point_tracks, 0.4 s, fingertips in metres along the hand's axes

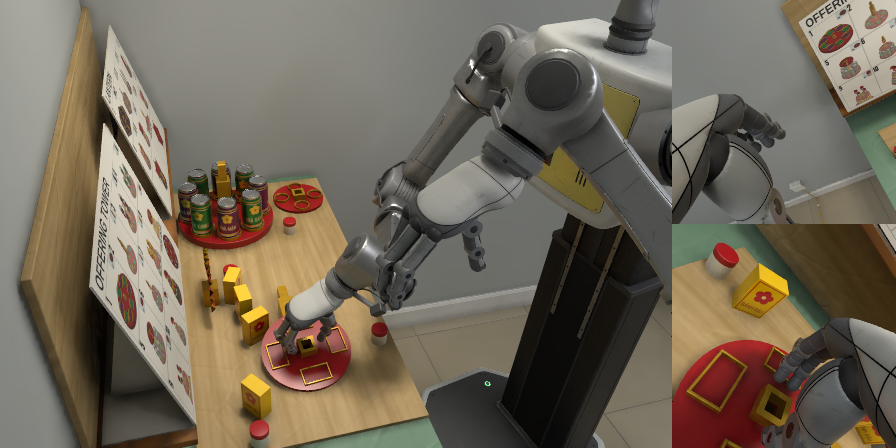R -58 235 1182, -9 68 72, -94 19 -29, 45, tips 14 21 134, 26 82 136, 7 82 135, -11 43 71. L 108 54 673, -4 81 59, 90 -23 37, 104, tips 9 10 133, 25 -112 135, 7 -113 135, -11 -113 131. Base. Camera 948, 4 -81 -59
0: (309.4, 305.1, 1.095)
1: (321.4, 336.0, 1.192)
2: (290.6, 343.9, 1.173)
3 thumb: (0.014, 0.021, 0.134)
4 index: (0.026, 0.082, 0.136)
5 middle: (0.007, 0.082, 0.135)
6 ring: (-0.011, 0.043, 0.071)
10: (444.9, 180.8, 0.602)
11: (473.7, 256.7, 0.696)
12: (382.5, 284.7, 0.650)
13 thumb: (0.009, 0.010, 0.133)
14 index: (0.025, -0.112, 0.135)
15 middle: (0.007, -0.113, 0.135)
16 ring: (-0.011, -0.113, 0.131)
base: (0.000, 0.000, 0.000)

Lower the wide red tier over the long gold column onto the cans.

0: (308.7, 308.1, 1.102)
1: (317.1, 339.6, 1.196)
2: (293.4, 345.7, 1.181)
3 thumb: (0.015, 0.028, 0.134)
4 index: (0.026, 0.073, 0.135)
5 middle: (0.007, 0.074, 0.135)
10: (444.8, 181.0, 0.602)
11: (473.6, 256.9, 0.695)
12: (382.4, 284.8, 0.650)
